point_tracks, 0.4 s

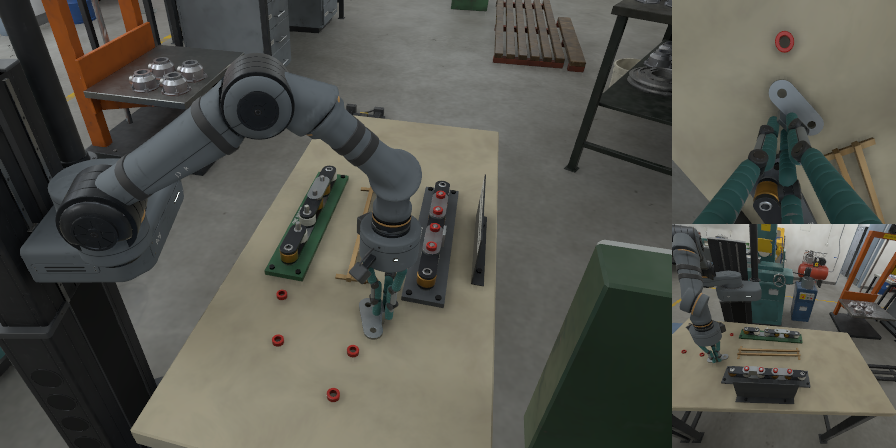R 91 159 930, 1 79 62, -100 7 -7, 12. Base. Camera 1581, -1 -78 -62
0: (387.0, 260.1, 0.856)
1: (391.5, 306.7, 0.931)
2: (374.8, 308.0, 0.929)
base: (0.000, 0.000, 0.000)

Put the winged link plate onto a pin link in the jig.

0: (377.6, 229.2, 0.847)
1: (381.9, 278.9, 0.922)
2: (367.5, 279.7, 0.920)
